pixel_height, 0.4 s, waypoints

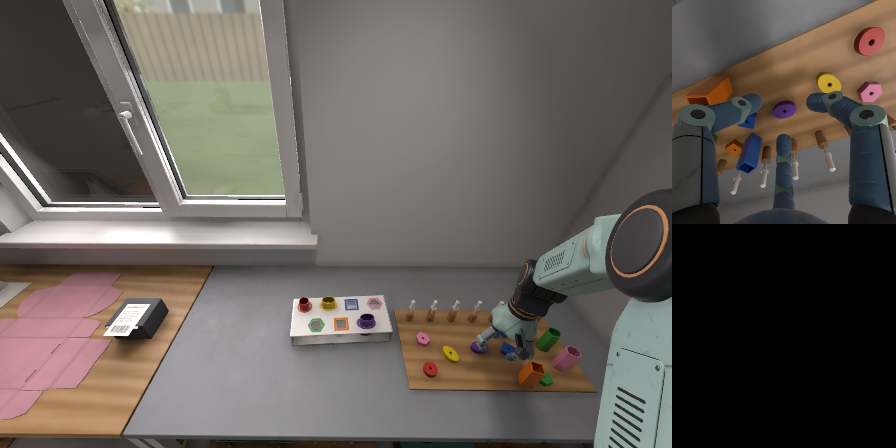R 427 658 362, -2 100 0, -61 -1 79, 52, tips 0 -34 146, 30 17 146, -30 17 146. Base. Camera 799, 0 58 81, 100 0 0

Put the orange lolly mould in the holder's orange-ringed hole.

R541363121500496499501t500499500i500500500m499500500 B500500500
